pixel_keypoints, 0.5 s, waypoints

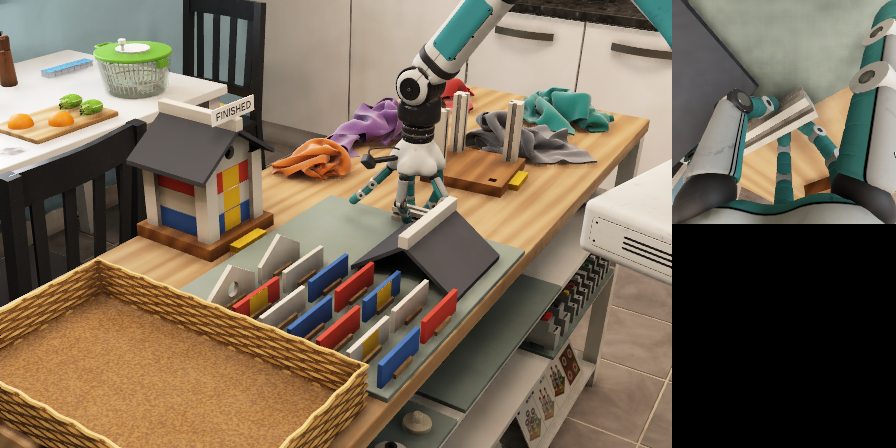R 147 -23 1530, -1 89 45, 53 -38 76, 30, tips 0 -24 146, 111 -36 131, 14 19 146, -13 18 147, -113 -37 129. Base. Camera 696, 1 -89 -45

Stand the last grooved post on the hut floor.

R579387498572480502579470493t500509497i498500501m496494497r505493497l504501504 B500500500
